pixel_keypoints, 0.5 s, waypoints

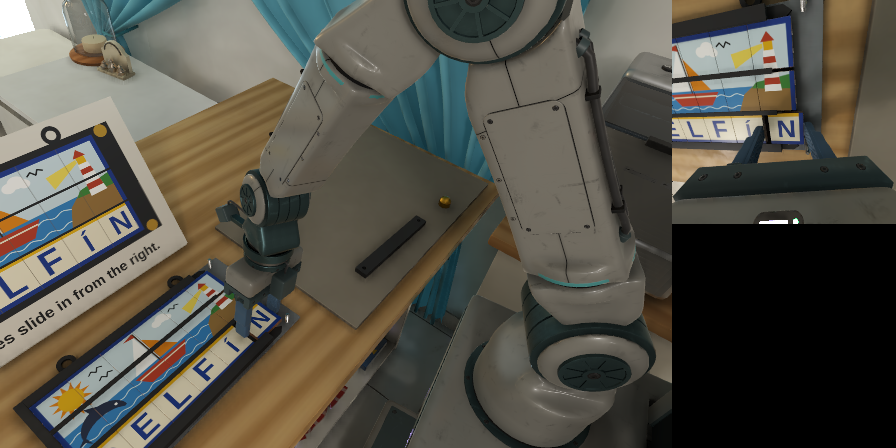R -118 140 703, -19 79 59, 57 -40 72, 57. Camera 626, 9 -71 -70

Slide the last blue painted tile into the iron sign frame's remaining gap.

R426554491399663491435621492
